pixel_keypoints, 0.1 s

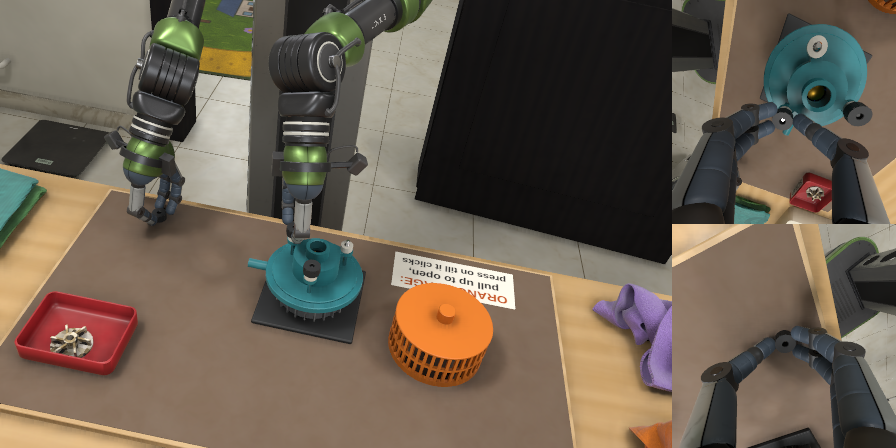R -295 -23 1061, -7 69 72, 45 -62 64, 17, tips 0 -18 146, 12 16 147, -12 16 147. L -56 1 921, -13 68 73, 12 74 -67, 18, tips 0 18 145, 12 -16 146, -12 -17 147. Base. Camera 740, 12 -75 -65

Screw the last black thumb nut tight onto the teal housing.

R314397503317488505329471501t500507498i500496498m500496498 L474401499470510499452479495t500504500i500495500m500496500 B500500500
